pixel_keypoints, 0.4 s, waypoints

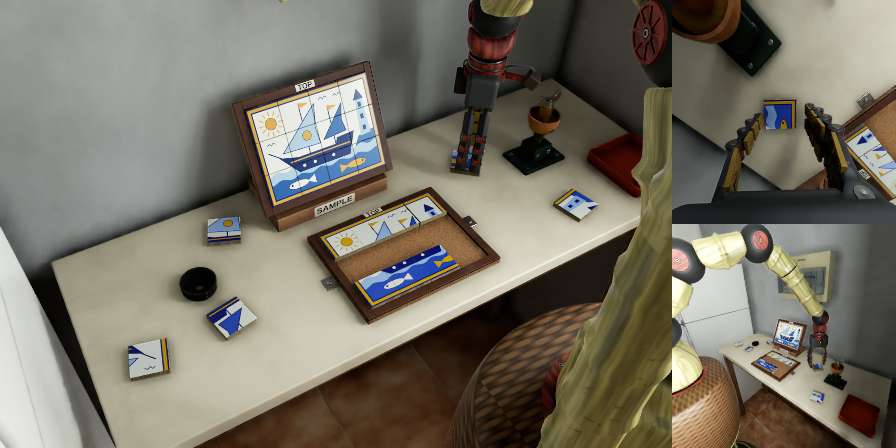R 252 -140 1252, -1 71 71, -21 69 -69, 68. Camera 1663, 0 -70 -72

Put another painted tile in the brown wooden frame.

R641306505634365505629407506
